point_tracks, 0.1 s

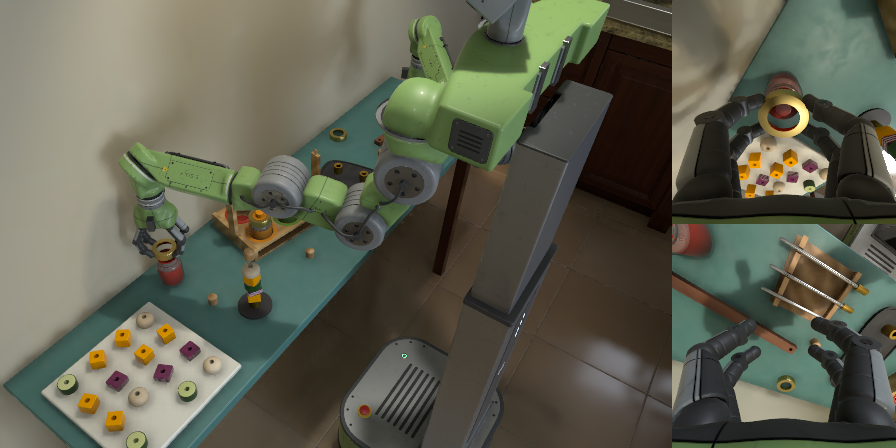R 247 -362 1788, -2 71 70, -13 69 -71, 60, tips 18 -38 147, 18 38 147, -18 38 147, -18 -38 146. L -410 57 1368, -3 71 70, 100 0 4, 38, tips 19 27 145, 18 -28 145, -18 -28 145, -18 27 145. Base. Camera 1131, 3 -71 -70
0: (418.4, 72.6, 1.704)
1: (414.2, 100.2, 1.816)
2: (413.5, 114.2, 1.760)
3: (0.018, -0.038, 0.147)
4: (0.018, 0.038, 0.147)
5: (-0.018, 0.038, 0.147)
6: (-0.018, -0.038, 0.146)
10: (153.6, 210.1, 1.284)
11: (175.8, 246.7, 1.369)
12: (151.1, 246.7, 1.367)
13: (0.019, 0.027, 0.145)
14: (0.018, -0.028, 0.145)
15: (-0.018, -0.028, 0.145)
16: (-0.018, 0.027, 0.145)
base: (0.000, 0.000, 0.000)

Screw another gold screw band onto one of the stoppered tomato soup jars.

0: (418.4, 72.6, 1.704)
1: (414.2, 100.1, 1.816)
2: (413.4, 114.3, 1.759)
3: (0.018, -0.039, 0.147)
4: (0.018, 0.039, 0.147)
5: (-0.018, 0.037, 0.147)
10: (155.2, 216.6, 1.298)
11: (174.0, 252.4, 1.383)
12: (155.6, 252.4, 1.382)
13: (0.018, -0.006, 0.131)
14: (0.020, 0.018, 0.120)
15: (-0.016, 0.018, 0.121)
16: (-0.016, -0.018, 0.121)
